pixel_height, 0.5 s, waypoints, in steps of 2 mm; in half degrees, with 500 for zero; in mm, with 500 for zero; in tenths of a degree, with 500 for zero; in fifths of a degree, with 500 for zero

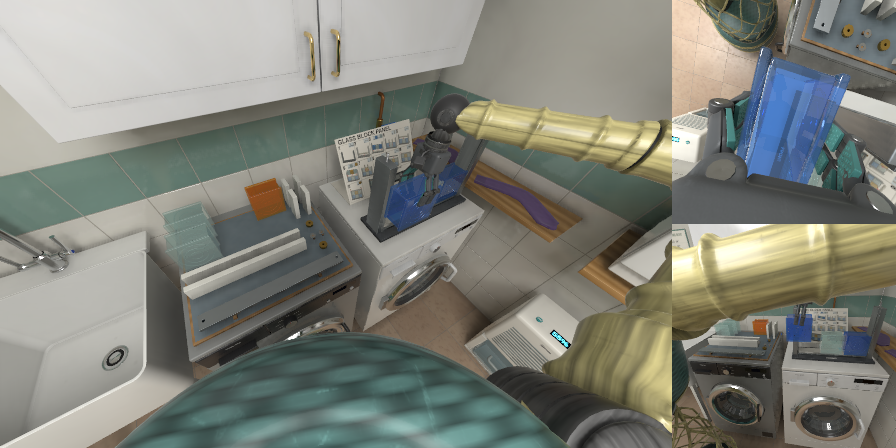R 243 454 536, -13 99 -8, -49 0 87, 80. Base. Head -8 48. Camera 1592, 0 75 67, 100 0 0

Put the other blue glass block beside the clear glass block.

R430177576500500501490 B500500500 E500500
